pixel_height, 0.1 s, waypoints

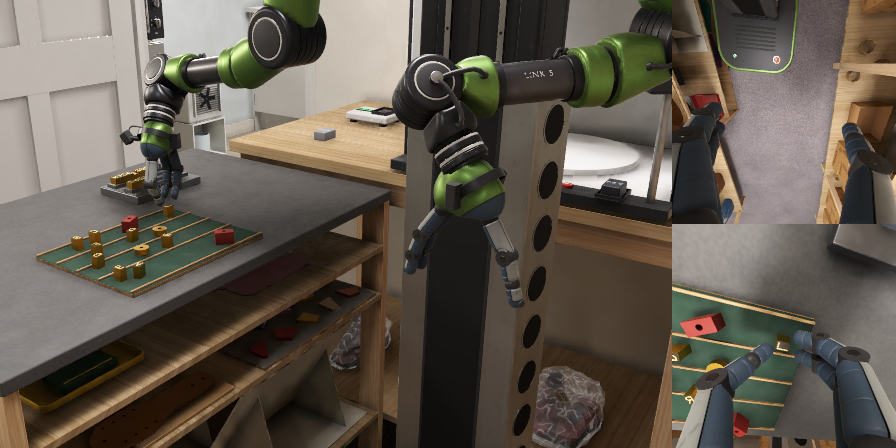R -346 478 1418, 2 100 6, 26 -6 96, 22, tips 0 -21 145, 12 19 147, -12 19 147. L 162 394 846, 0 100 0, 73 0 -68, 126, tips 0 75 145, 12 -74 147, -12 -74 147. Base. Camera 533, 0 36 93, 100 0 0

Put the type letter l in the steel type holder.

R164199043500500500499t500502500i500498500m500497500 L462276139500499500500 B499500500
